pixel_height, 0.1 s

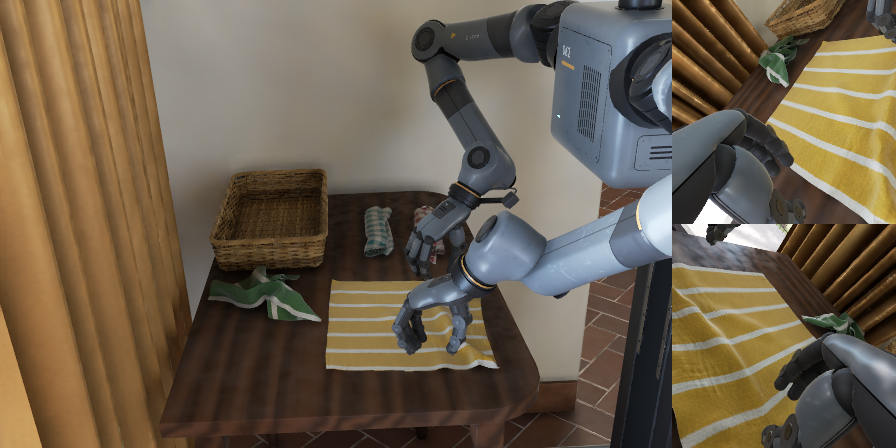R 171 604 1148, -1 100 0, -93 -1 -38, 37, tips 16 20 123, 26 73 125, 6 74 125, -15 74 121. L 128 583 878, 1 100 1, 87 0 -49, 36, tips 17 -21 123, 26 -73 124, 6 -74 124, -15 -74 121. Base. Camera 648, -2 40 92, 100 4 0

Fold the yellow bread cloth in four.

R428265051500512500501t500500501i500500500m500500500r500500500 L429340060500486500501t500501500i500499500m500500500r500500500 B500500500
